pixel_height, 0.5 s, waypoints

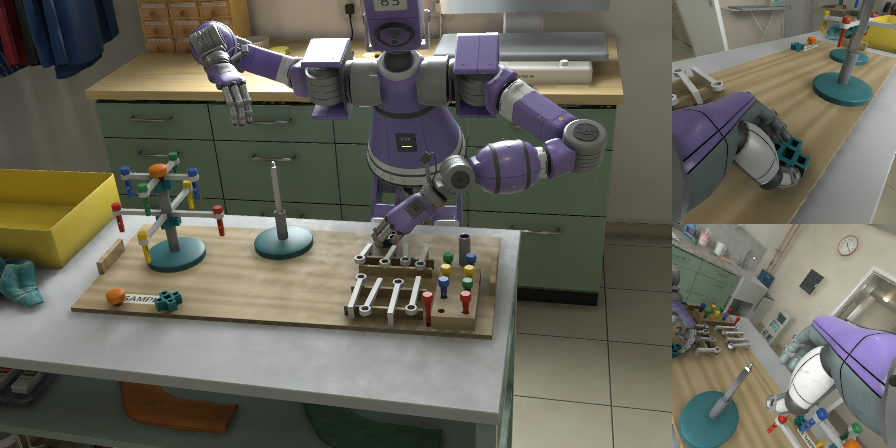R -266 630 1679, 14 93 -35, 35 -38 -86, 45, tips 15 17 124, 21 77 125, 4 77 125, -12 77 122. L 40 902 1575, -40 82 41, 71 0 70, 36, tips 15 -21 124, 23 -72 125, 6 -72 125, -10 -40 61. Base. Camera 934, -4 48 88, 100 9 0

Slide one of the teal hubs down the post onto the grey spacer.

R242118304499500501501t500500500i500500500m500500500r500500500 L367208101501500499485t501488497i499506499m500506498r500499496 B500500500
